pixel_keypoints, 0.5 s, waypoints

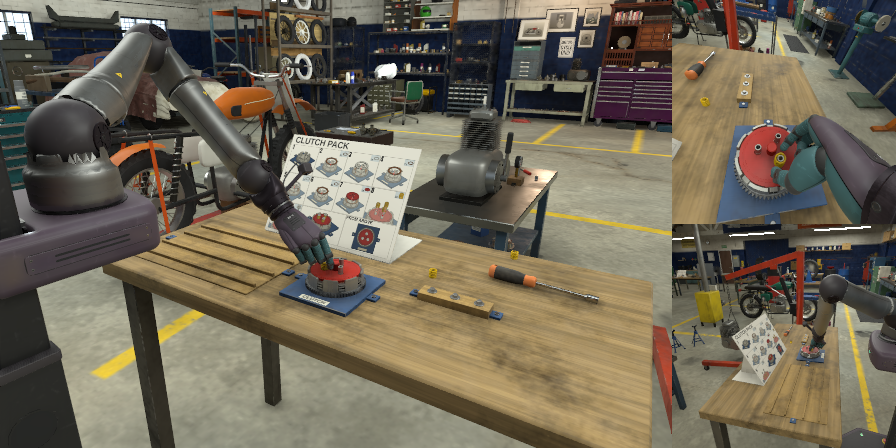R -26 82 1024, 36 77 53, 53 30 -79, 17, tips 15 25 124, 15 68 125, 7 45 66, -10 41 58, -21 39 53. Base. Camera 489, 0 -94 -34

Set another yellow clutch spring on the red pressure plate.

R465486497484545494490553499t500500500i500500500m500498507r500500507l500500504
